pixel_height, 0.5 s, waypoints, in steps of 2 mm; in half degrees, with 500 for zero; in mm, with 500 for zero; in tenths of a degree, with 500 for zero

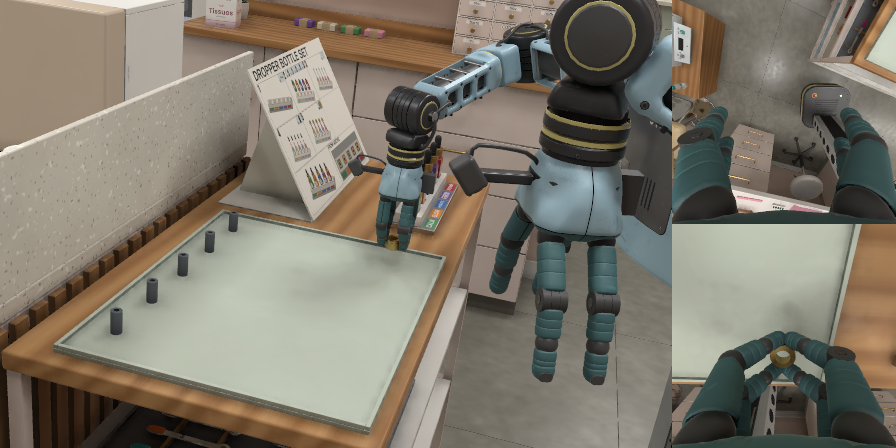R 154 545 1306, 0 100 0, 24 0 97, 0, tips 19 -5 130, 19 8 130, -19 5 129, -19 -8 130. L 192 297 582, 0 100 0, -6 0 100, 112, tips 19 66 131, 19 -66 131, -19 -66 131, -19 66 131. Base. Camera 1459, 4 38 93, 99 -10 0

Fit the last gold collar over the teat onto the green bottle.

R410164506500436500500t500502500i500495498m500498499r500506497 L543317581 B500500500
